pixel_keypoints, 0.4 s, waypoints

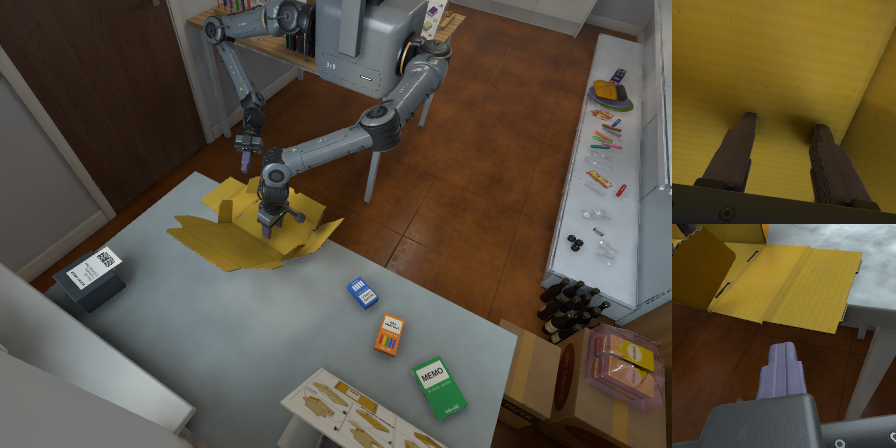R -338 -205 1295, -10 97 -23, -99 -11 0, 0. L -207 15 1136, -19 53 82, -55 64 -54, 46. Base. Camera 1705, 6 -61 -79

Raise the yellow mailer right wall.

R407389493404434492399433492 L438476506429518504443496508 B500500500
